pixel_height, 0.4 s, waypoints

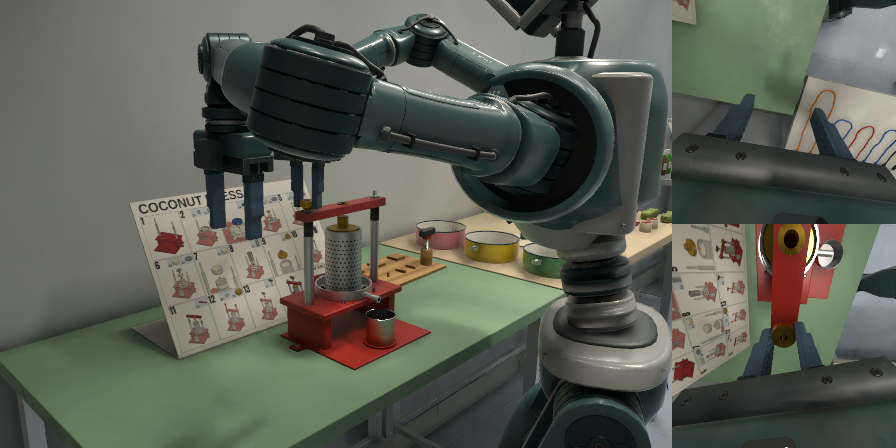R -51 210 1038, 0 100 0, 89 0 -46, 27. L -133 183 755, 0 100 0, 70 0 -71, 70. Base. Camera 485, 0 24 97, 100 0 0

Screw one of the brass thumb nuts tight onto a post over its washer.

R307200276500500500515 L234223302500498500500 B500500500
